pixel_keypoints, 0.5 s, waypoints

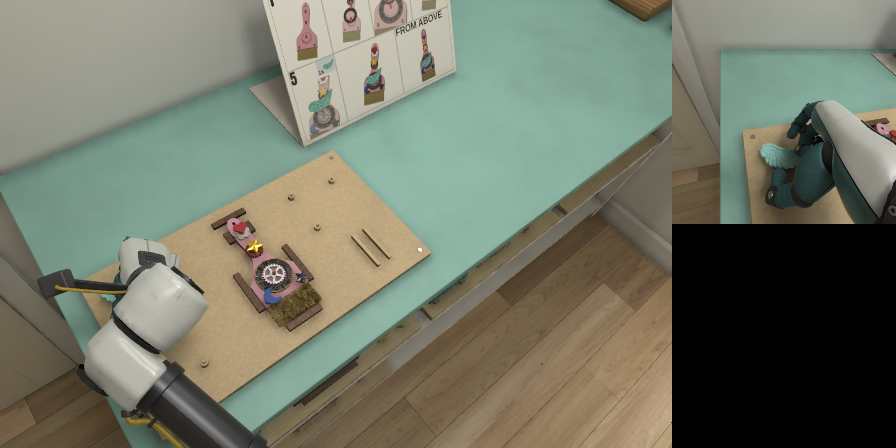R -306 93 682, -54 50 67, -10 -83 55, 26, tips 16 18 106, 16 75 108, 6 43 74, -9 40 66, -21 39 60. Base. Camera 670, 10 -55 -83

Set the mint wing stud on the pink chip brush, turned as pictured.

R309545516284625514290577517t501500501i500500500m500501500r500500500l499500499
